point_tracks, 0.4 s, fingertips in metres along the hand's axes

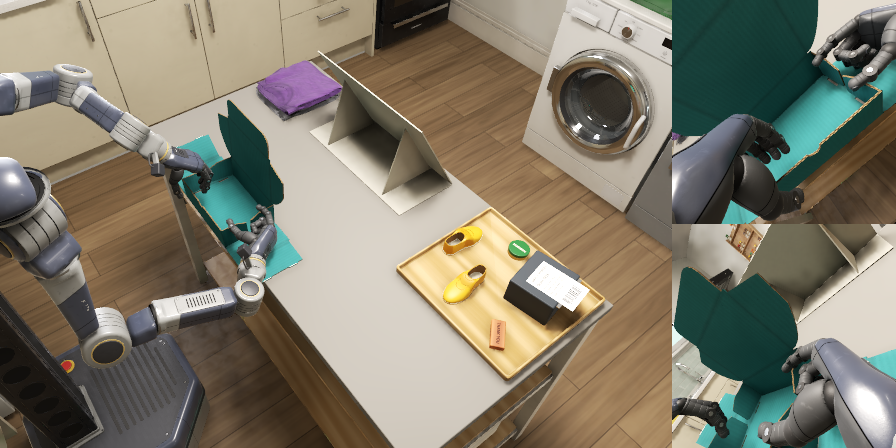R -223 -19 1388, -58 -59 56, 82 -43 39, 45, tips 17 5 125, 18 87 126, 6 44 69, -10 41 61, -21 40 56. L -367 -85 1427, -8 68 73, -89 29 -37, 45, tips 15 -17 124, 21 -76 125, 4 -76 125, -12 -78 122, -28 -80 109. Base. Camera 1111, 0 -65 -76
0: (270.0, 245.1, 1.320)
1: (233.5, 221.0, 1.375)
2: (256.7, 209.9, 1.401)
3 thumb: (0.017, 0.005, 0.125)
4 index: (0.018, 0.087, 0.126)
5 middle: (0.006, 0.044, 0.069)
6 ring: (-0.010, 0.041, 0.061)
7 little: (-0.021, 0.040, 0.056)
10: (185.9, 153.4, 1.339)
11: (178.5, 193.1, 1.415)
12: (203.5, 186.4, 1.438)
13 thumb: (0.015, -0.017, 0.124)
14 index: (0.021, -0.076, 0.125)
15 middle: (0.004, -0.076, 0.125)
16 ring: (-0.012, -0.078, 0.122)
17 little: (-0.028, -0.080, 0.109)
base: (0.000, 0.000, 0.000)

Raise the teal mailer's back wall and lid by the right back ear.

0: (269.7, 247.9, 1.329)
1: (232.9, 224.2, 1.383)
2: (256.6, 213.4, 1.411)
3 thumb: (0.015, 0.005, 0.125)
4 index: (0.015, 0.089, 0.126)
5 middle: (0.006, 0.044, 0.071)
6 ring: (-0.010, 0.041, 0.062)
7 little: (-0.021, 0.040, 0.057)
10: (176.8, 133.1, 1.326)
11: (173.8, 173.2, 1.409)
12: (199.7, 167.7, 1.422)
13 thumb: (0.015, -0.016, 0.124)
14 index: (0.021, -0.076, 0.126)
15 middle: (0.004, -0.077, 0.125)
